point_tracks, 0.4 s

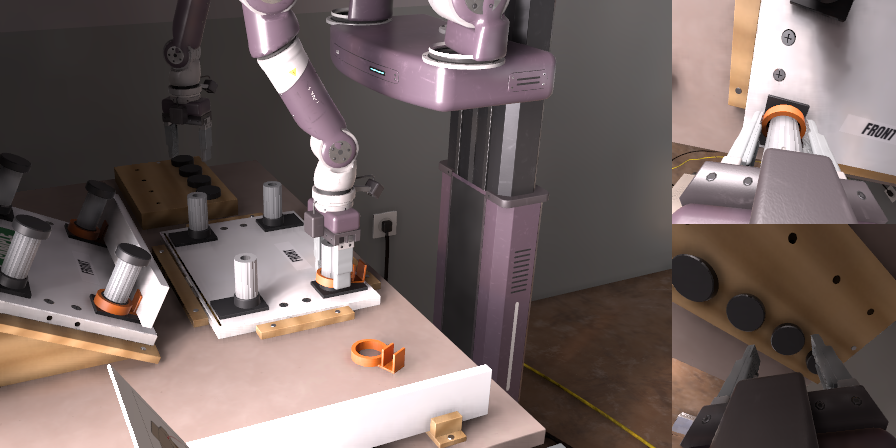R -323 -157 1809, 0 92 40, -94 -13 30, 70. L -5 82 1371, -1 92 39, -48 -35 80, 54. Base. Camera 671, 1 -92 -40
0: (184.7, 98.8, 1.761)
1: (207.0, 154.0, 1.796)
2: (170.9, 149.8, 1.823)
10: (332.5, 205.4, 1.324)
11: (321.5, 263.2, 1.401)
12: (342.5, 280.8, 1.342)
base: (0.000, 0.000, 0.000)

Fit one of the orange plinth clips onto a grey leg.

0: (184.3, 98.9, 1.760)
1: (206.6, 154.1, 1.795)
2: (170.5, 149.9, 1.822)
10: (332.7, 211.4, 1.328)
11: (323.2, 269.7, 1.401)
12: (341.3, 285.1, 1.350)
